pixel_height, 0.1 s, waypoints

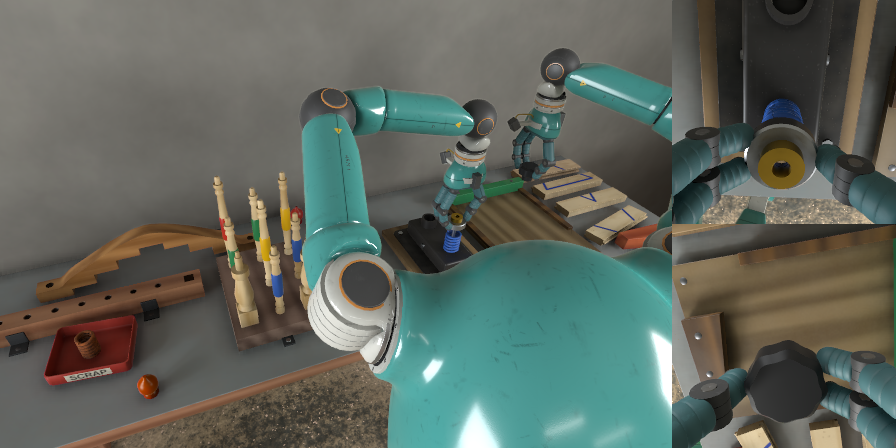R 456 536 918, 0 100 0, -25 0 97, 37, tips 0 -28 145, 12 26 146, -12 27 146. L 268 592 796, 1 100 1, 93 -1 36, 35, tips 0 26 145, 12 -25 146, -12 -27 147. Base. Camera 742, 0 61 79, 100 0 0

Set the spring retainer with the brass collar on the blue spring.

R529167206500499499485t500525491i500480494m500478493 L455218146500500500485t500483495i500513496m500515496 B499500500
